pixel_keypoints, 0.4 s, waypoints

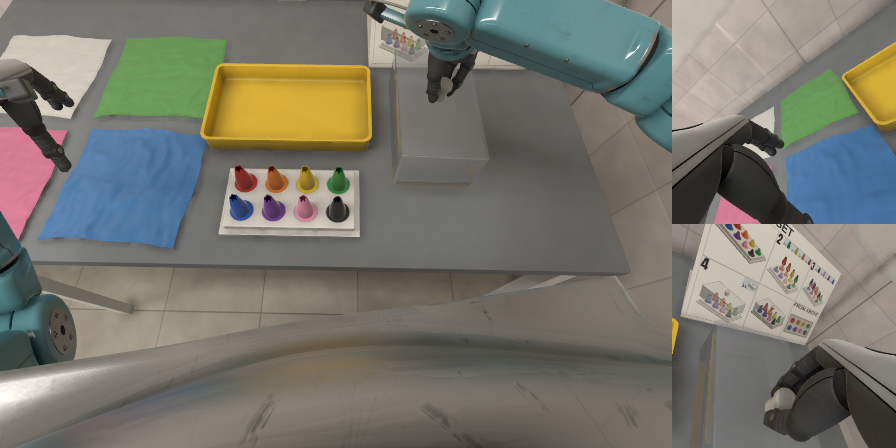R 169 -219 524, 0 41 91, 69 -66 30, 14, tips 15 31 124, 21 60 126, 4 60 125. L -389 -133 459, 0 41 91, 33 86 -39, 96, tips 15 12 123, 21 -106 124, 4 -106 125. Base. Head -9 66. Camera 547, 0 -41 -91

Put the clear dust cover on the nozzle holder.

R638154438604282455612271448t503524492i499481493m501493497 L145248500 B500500500 E500500
